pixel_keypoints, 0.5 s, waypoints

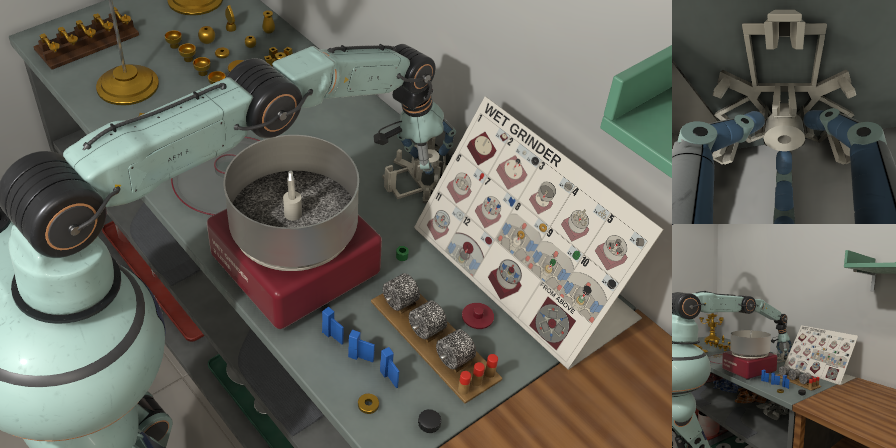R 192 -139 1934, 22 60 77, 9 -80 59, 46, tips 0 -31 146, 27 15 147, -27 16 147. Base. Camera 1365, 0 -69 -73

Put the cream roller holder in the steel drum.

R582339500591410504592387496t500510498i487492496m514492496
